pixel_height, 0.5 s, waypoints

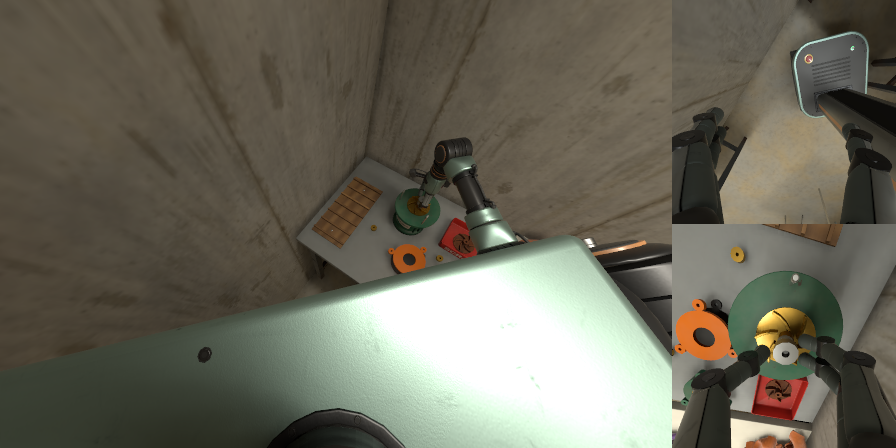R 313 690 432, 0 100 -1, 33 0 95, 31, tips 0 -24 145, 12 24 146, -12 24 146. L -272 813 -107, 0 100 0, 100 0 -4, 126, tips 0 75 146, 12 -74 147, -12 -74 147. Base. Camera 867, 0 90 44, 100 0 0

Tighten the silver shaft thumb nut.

R422198177500366500501t500499500i500500500m500500501 L246370053t500500500i500500500m500500500 B500500501
